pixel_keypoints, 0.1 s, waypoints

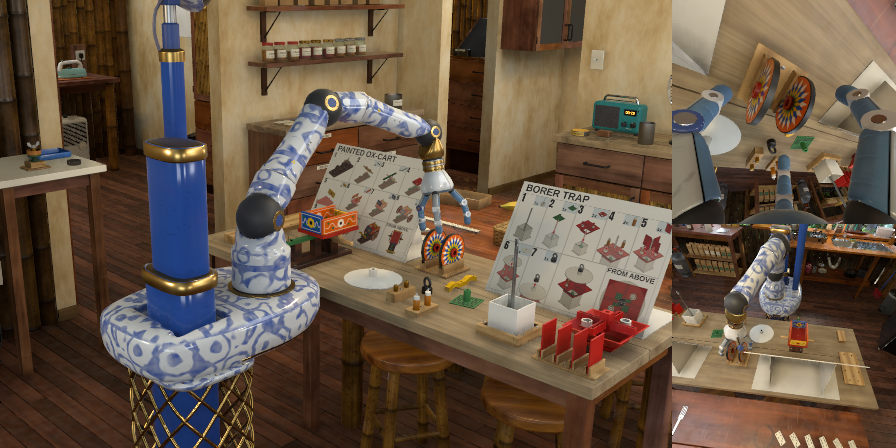R 290 2 2206, 17 98 10, 69 -4 -72, 125, tips 0 -71 147, 61 35 147, -61 35 147. Base. Camera 751, 1 -96 -28

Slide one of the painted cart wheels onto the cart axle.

R598454502585519502626517503t500500500i500500500m500500500 B500500500
